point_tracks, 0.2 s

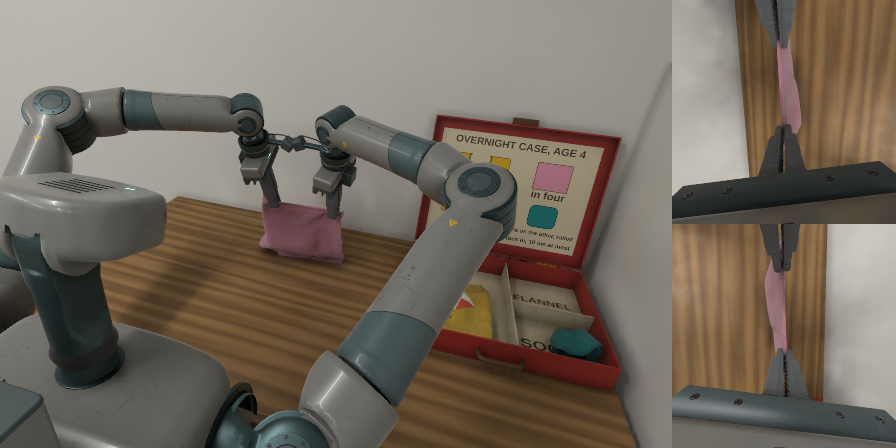R -7 -29 1045, -4 63 78, 43 -69 58, 4. L -156 -58 1077, 12 66 75, -17 75 -63, 4. Base. Camera 651, 6 -88 -48
0: (333.9, 176.3, 0.952)
1: (330.0, 214.4, 1.038)
2: (334.3, 207.9, 1.052)
10: (261.7, 164.4, 0.988)
11: (272.2, 203.7, 1.069)
12: (274.7, 196.9, 1.085)
base: (0.000, 0.000, 0.000)

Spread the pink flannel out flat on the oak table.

0: (329.4, 194.8, 0.943)
1: (326.6, 230.3, 1.032)
2: (330.2, 224.5, 1.043)
10: (256.3, 182.1, 0.979)
11: (267.7, 219.8, 1.062)
12: (270.4, 212.0, 1.078)
